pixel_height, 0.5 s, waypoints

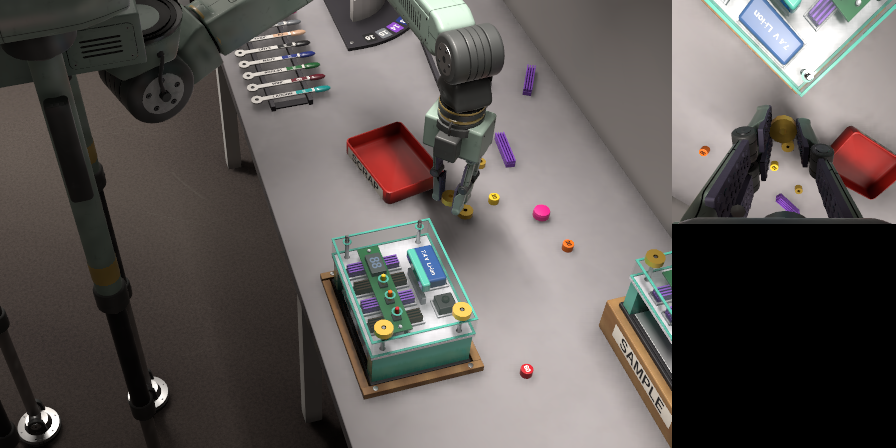R 169 987 991, -1 100 -1, -87 0 50, 23. Base. Camera 1135, 0 73 68, 100 0 0

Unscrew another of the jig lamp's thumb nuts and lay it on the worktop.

R487213059501545499491 B500500500
